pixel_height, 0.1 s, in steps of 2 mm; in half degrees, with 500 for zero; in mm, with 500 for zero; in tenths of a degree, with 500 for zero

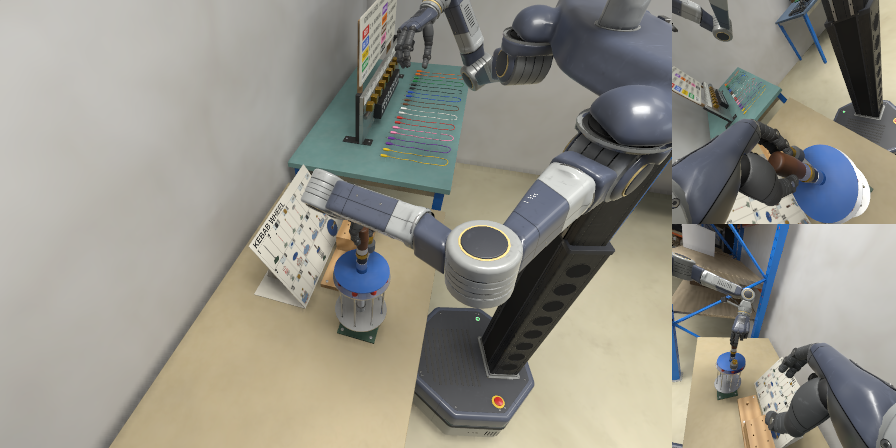R 202 381 993, -3 91 -42, -82 -26 -50, 56, tips 15 11 124, 24 82 125, 7 82 126, -10 40 66, -21 39 60. L 40 627 587, -1 100 0, -60 0 -80, 24, tips 16 -27 124, 24 -66 126, 6 -66 125, -10 -43 56, -22 -42 51. Base. Camera 1753, -3 71 71, 100 4 0

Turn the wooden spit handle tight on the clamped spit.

R414062686500500500500t500500500i500500500m500500500r500500499l500500500 L361235563499555499485t498488497i498510498m500508497r500500500l500500500 B500500500
